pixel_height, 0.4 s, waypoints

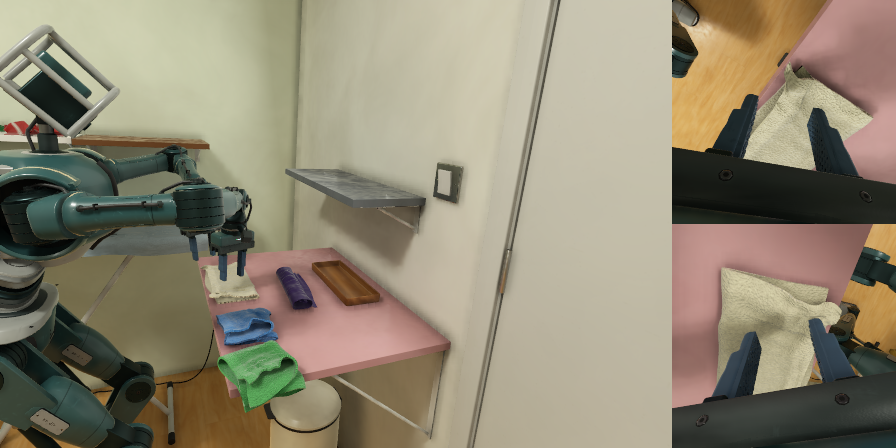R -261 421 983, -3 100 -1, -64 -3 -77, 45. L -386 422 1129, 8 100 2, 68 -8 73, 47. Base. Camera 490, 2 26 97, 100 -7 0

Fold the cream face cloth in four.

R244267075500460502506 L204253074499464493505 B500500500
